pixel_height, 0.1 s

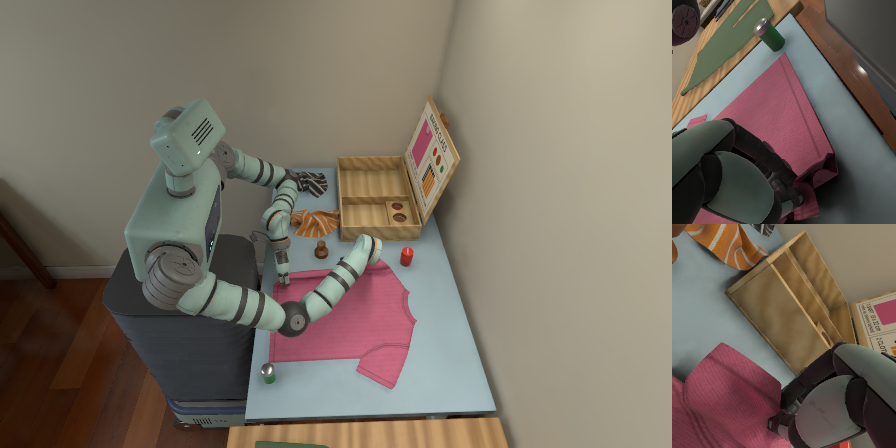R 137 981 842, 18 98 6, 12 -8 99, 0, tips 9 37 102, 14 48 104, 3 49 105. L -154 1005 769, -1 100 4, -32 -5 95, 0, tips 12 -36 102, 16 -48 104, 4 -48 104. Base. Camera 1042, 1 70 72, 100 -2 0

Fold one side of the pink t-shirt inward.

R371260076506495500500t507521489i502484493m501492496 L281279044505507502500t504480490i501515493m500506497 B500500500
